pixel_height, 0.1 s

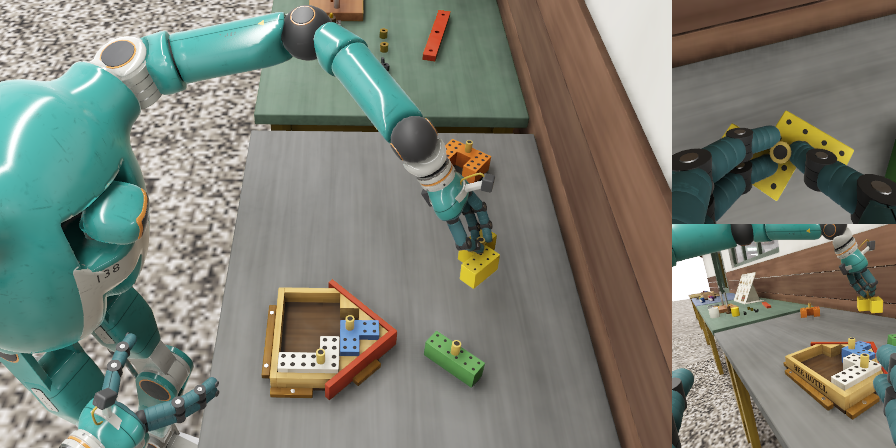R -241 872 578, 51 7 86, 86 6 -51, 126, tips 0 -75 146, 12 74 147, -12 74 147. L 245 893 846, 53 84 -14, -32 5 -94, 6, tips 0 11 145, 12 -11 146, -12 -12 146. Base. Camera 1033, 0 71 70, 100 0 0

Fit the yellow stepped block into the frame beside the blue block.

R166365162 L466234164501509500494t500489496i500508497m500509496 B500500500
